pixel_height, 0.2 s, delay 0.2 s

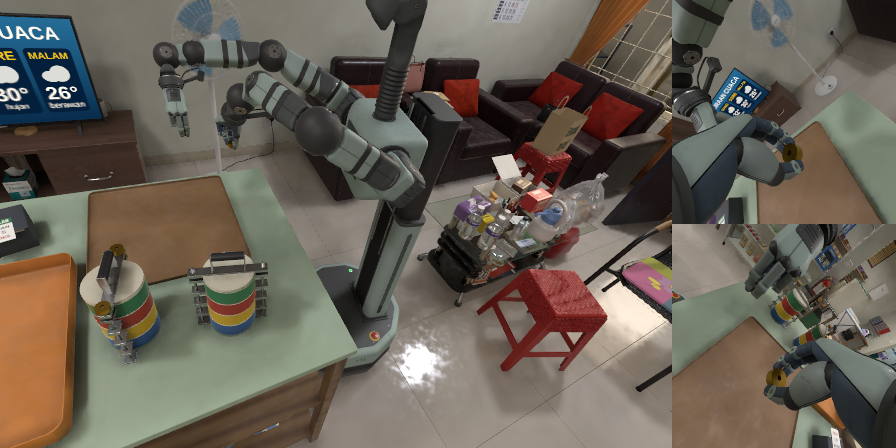R -372 544 930, 1 100 1, 36 0 -93, 19, tips 13 23 104, 20 55 105, 5 54 105, -9 36 47. L -224 538 885, 0 100 1, 63 1 -78, 18, tips 13 -24 104, 20 -55 105, 5 -54 105, -8 -36 47. Base. Camera 810, 10 67 73, 99 -15 0

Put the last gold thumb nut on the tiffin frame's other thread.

R183129267500500500485t501508498i499495499m500497499r500500500 L231142272500500500485t501489497i499508498m500504499r500500500 B496538567
